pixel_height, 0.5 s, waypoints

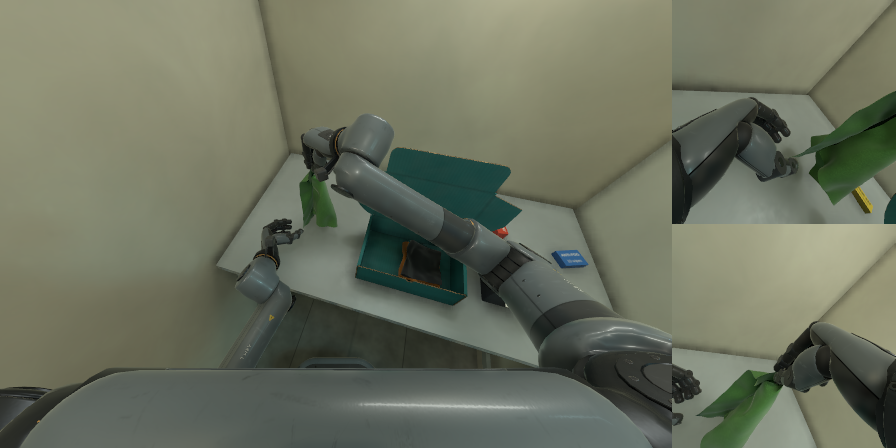R -59 374 453, -21 94 26, -57 -34 75, 0, tips 16 38 124, 24 51 125, 6 50 125, -14 43 56. L -130 560 385, 64 40 66, 76 -20 -62, 35, tips 16 -21 123, 26 -73 125, 6 -73 125, -15 -73 121. Base. Head 0 54. Camera 680, 0 81 58, 100 0 0

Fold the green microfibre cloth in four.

R312164306t503522492i499489496m500491495r500500500 L297225115500500500495t500498500i500502500m500501500r500502500 B500500500 E499499
